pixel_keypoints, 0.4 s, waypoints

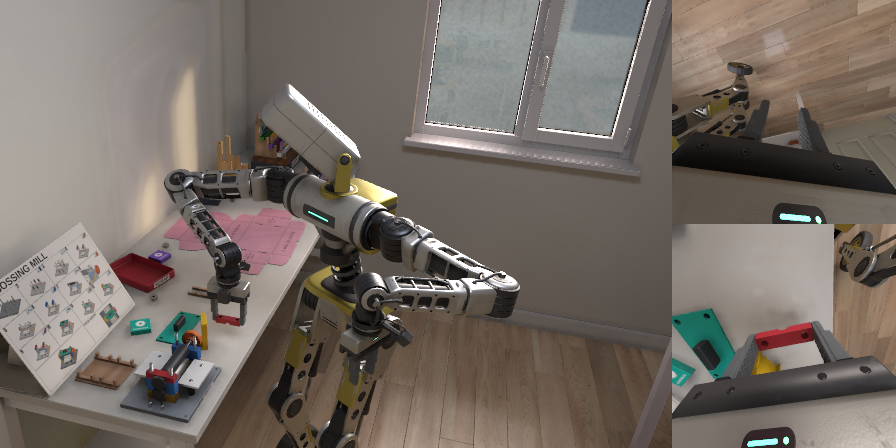R -311 273 1715, -7 90 44, 98 15 -16, 73. L 56 321 1270, -7 89 45, -69 28 -66, 40. Base. Camera 1072, 6 -90 -44

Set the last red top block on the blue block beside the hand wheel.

R387562473374613474402620474 L530653500 B500500500
